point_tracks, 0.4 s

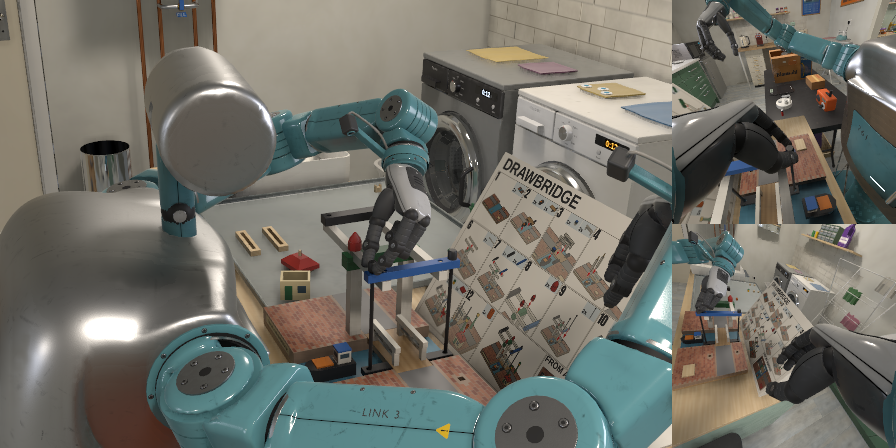R 283 60 836, -36 79 50, 39 -36 85, 32, tips 15 23 124, 21 70 125, 4 70 125. L 52 50 1095, -48 88 4, -53 -32 78, 3, tips 15 -34 124, 16 -58 125, 6 -45 63. Base. Camera 673, 1 -92 -39
0: (683.5, 185.8, 0.776)
1: (613.4, 293.9, 0.814)
2: (618.5, 272.1, 0.858)
3: (0.015, 0.023, 0.124)
4: (0.021, 0.070, 0.125)
5: (0.004, 0.070, 0.125)
10: (418.2, 180.8, 1.091)
11: (369.4, 257.7, 1.104)
12: (379.1, 263.9, 1.086)
13: (0.015, -0.034, 0.124)
14: (0.016, -0.058, 0.125)
15: (0.006, -0.045, 0.063)
base: (0.000, 0.000, 0.000)

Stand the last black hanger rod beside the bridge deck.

3: (0.015, 0.024, 0.124)
10: (418.2, 180.7, 1.091)
11: (368.2, 256.9, 1.106)
12: (380.4, 264.5, 1.084)
13: (0.015, -0.030, 0.124)
14: (0.015, -0.062, 0.126)
